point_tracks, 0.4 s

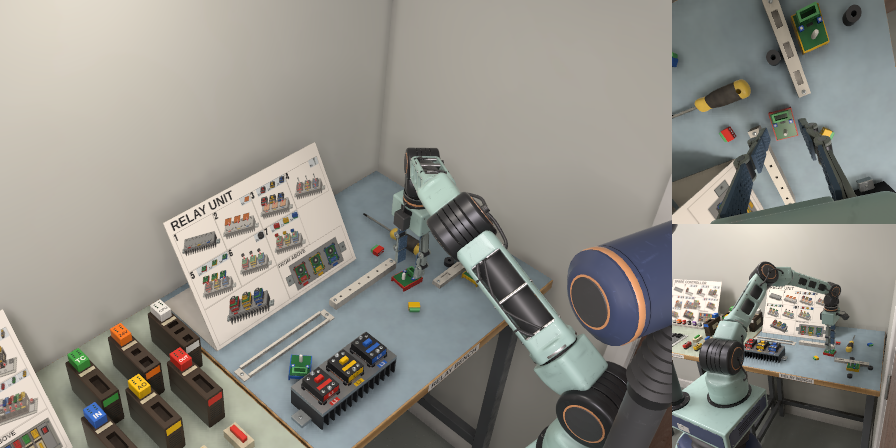R 169 86 1926, -3 75 66, 61 54 -58, 52. Base. Camera 1382, 4 -76 -65
0: (413.9, 220.9, 1.847)
1: (398.8, 251.7, 1.947)
2: (419.6, 269.4, 1.905)
base: (0.000, 0.000, 0.000)

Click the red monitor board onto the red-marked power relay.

0: (412.2, 233.0, 1.871)
1: (397.0, 262.9, 1.971)
2: (417.5, 280.7, 1.929)
